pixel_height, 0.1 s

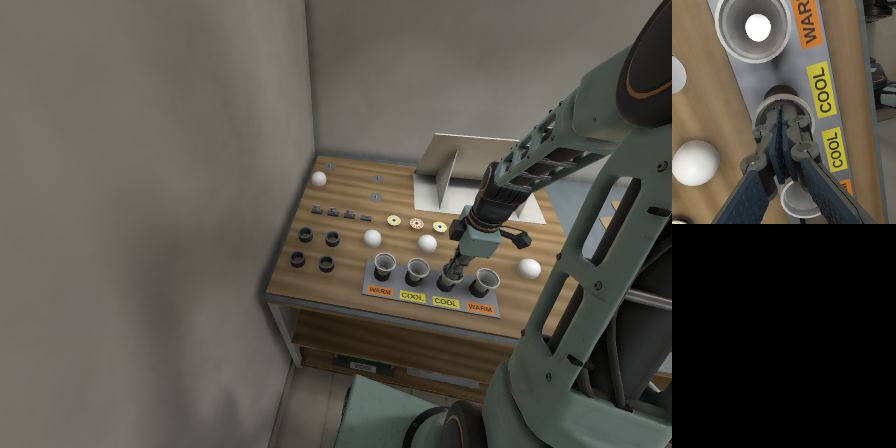R 294 602 351, -2 100 -5, -19 -5 -98, 0. Base. Camera 694, 0 77 64, 100 0 0

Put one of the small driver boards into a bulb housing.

R452271090500500500515 B500500500
